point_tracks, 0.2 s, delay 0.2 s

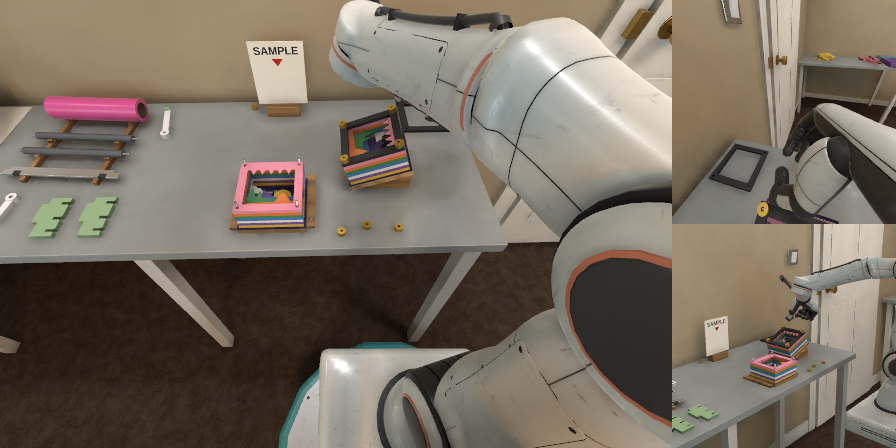R 183 -258 669, 4 1 100, 100 -4 -4, 9, tips 24 45 154, 25 89 157, 9 62 105, -14 57 94, -30 55 85. Base. Head 0 54. Camera 1330, 0 -58 -81
0: (439.4, 71.1, 0.550)
1: (416.2, 99.1, 0.670)
2: (430.4, 98.2, 0.669)
3: (0.024, 0.045, 0.154)
4: (0.025, 0.089, 0.157)
5: (0.009, 0.062, 0.105)
6: (-0.014, 0.057, 0.094)
7: (-0.030, 0.055, 0.085)
base: (0.000, 0.000, 0.000)
head: (-0.001, 0.949)

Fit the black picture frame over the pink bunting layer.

0: (456.8, 75.3, 0.591)
1: (433.6, 97.0, 0.712)
2: (447.2, 96.0, 0.709)
3: (0.024, 0.044, 0.154)
4: (0.024, 0.089, 0.156)
5: (0.009, 0.062, 0.106)
7: (-0.030, 0.056, 0.084)
